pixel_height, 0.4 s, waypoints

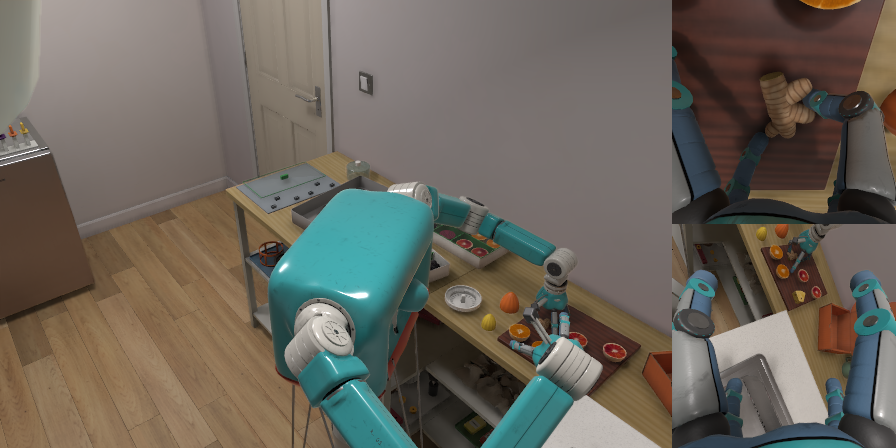R 377 763 727, 26 64 72, 93 4 -37, 126, tips 0 -73 123, 72 0 123, 0 72 123, -72 0 123. L 584 1144 1225, 0 100 2, -100 0 10, 47, tips 0 30 123, 96 0 109, 0 -30 123, -92 0 112. Base. Camera 1172, -2 54 84, 100 3 0

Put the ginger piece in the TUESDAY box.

R554355410 L546320029500500499478t500494500i499500500m500505500r496500496 B500500500
